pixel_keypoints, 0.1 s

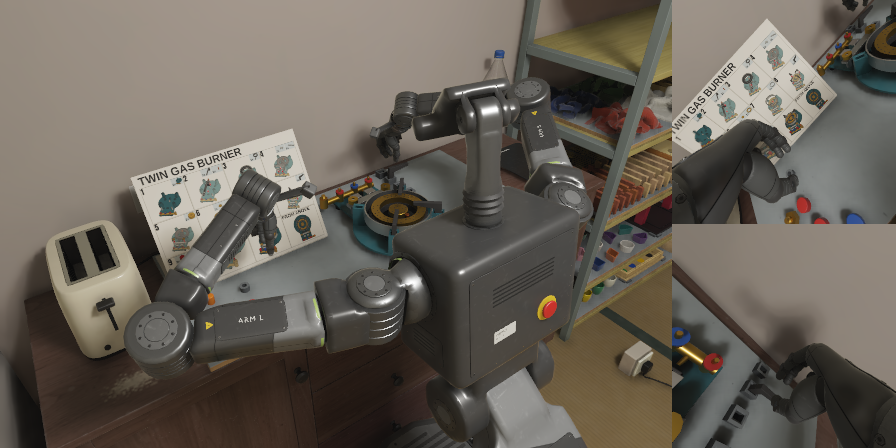R 169 -208 1532, 25 70 66, -53 -47 70, 22, tips 15 28 124, 23 65 125, 6 65 125, -10 40 66, -21 39 59. L -150 42 1118, 5 81 58, 29 55 -79, 34, tips 15 -23 124, 23 -71 126, 6 -71 126, -10 -40 66, -22 -39 60. Base. Camera 847, -5 -81 -59

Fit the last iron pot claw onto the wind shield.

R547350502558402502550395502t500501500r500500500l499500500 L424459500434537500430517500t500501500r500500500l500500500 B500500500
